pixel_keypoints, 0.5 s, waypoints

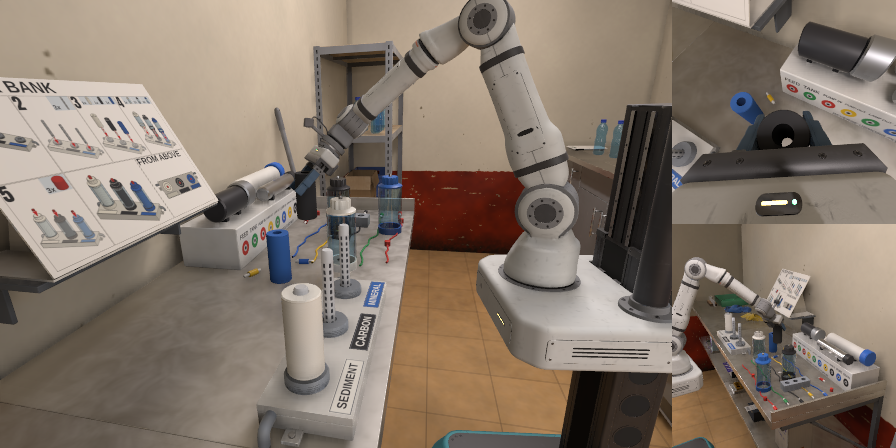R -100 -95 1006, -64 77 0, -32 -28 90, 53. Base. Camera 413, -3 -95 -30

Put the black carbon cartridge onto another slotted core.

R492338349470403326456399319 B500500500
